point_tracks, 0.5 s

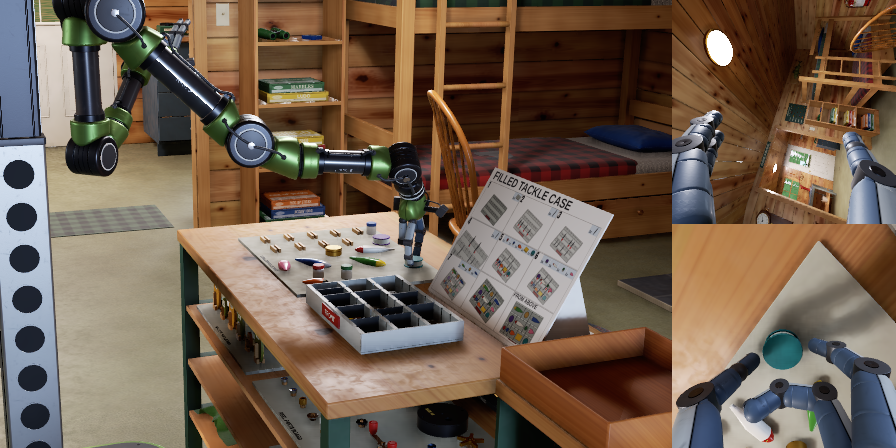R 173 71 2364, -2 97 24, -43 21 -88, 25, tips 0 -35 146, 12 34 147, -12 -22 97. L -424 -504 2932, 35 -51 78, 9 85 51, 126, tips 0 75 145, 12 -74 147, -12 -74 147. Base. Camera 718, 1 -97 -26
0: (412.2, 203.0, 2.335)
1: (413.7, 251.5, 2.383)
2: (406.7, 256.1, 2.344)
3: (0.000, -0.035, 0.146)
4: (0.012, 0.034, 0.147)
5: (-0.012, -0.022, 0.097)
10: (166.4, 63.0, 2.838)
11: (190.7, 70.4, 2.969)
12: (182.2, 22.3, 2.894)
13: (0.000, 0.075, 0.145)
14: (0.012, -0.074, 0.147)
15: (-0.012, -0.074, 0.147)
base: (0.000, 0.000, 0.000)

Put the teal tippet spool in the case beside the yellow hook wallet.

0: (412.1, 203.6, 2.335)
1: (413.1, 252.5, 2.380)
2: (407.3, 256.3, 2.347)
3: (0.000, -0.029, 0.146)
4: (0.012, 0.030, 0.147)
10: (166.4, 63.0, 2.838)
11: (190.7, 70.5, 2.969)
12: (182.2, 22.3, 2.894)
